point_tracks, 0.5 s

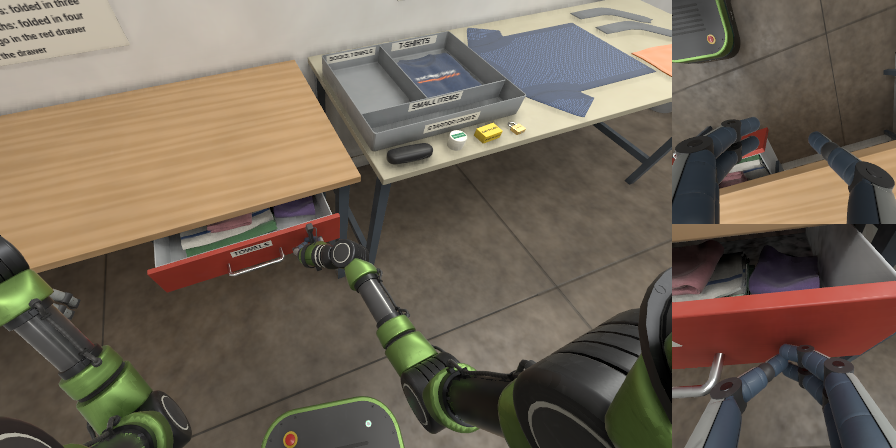R -90 62 986, -26 -17 95, 93 -29 21, 0, tips 0 -4 144, 12 4 145, -12 4 146. L -562 166 631, -3 51 86, -100 -8 1, 53, tips 0 36 145, 12 -34 146, -12 -34 147. Base. Head -10 55. Camera 1552, 0 -57 -82
0: (313.5, 253.1, 0.872)
1: (302.7, 244.1, 0.984)
2: (308.9, 242.1, 0.988)
3: (0.000, -0.004, 0.144)
4: (0.012, 0.004, 0.145)
5: (-0.012, 0.004, 0.146)
10: (-4.1, 287.0, 0.527)
11: (31.4, 305.8, 0.631)
12: (68.0, 308.9, 0.630)
13: (0.000, 0.036, 0.145)
14: (0.012, -0.034, 0.146)
15: (-0.012, -0.034, 0.147)
base: (0.000, 0.000, 0.000)
head: (-0.173, 0.959)

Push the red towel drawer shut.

0: (307.1, 236.3, 0.901)
1: (297.4, 229.4, 1.013)
2: (303.4, 227.5, 1.017)
3: (0.000, -0.003, 0.144)
4: (0.012, 0.005, 0.146)
5: (-0.012, 0.004, 0.145)
10: (-3.9, 286.9, 0.527)
11: (31.4, 305.7, 0.631)
12: (68.2, 308.8, 0.630)
14: (0.012, -0.035, 0.147)
15: (-0.012, -0.035, 0.146)
head: (-0.172, 0.961)
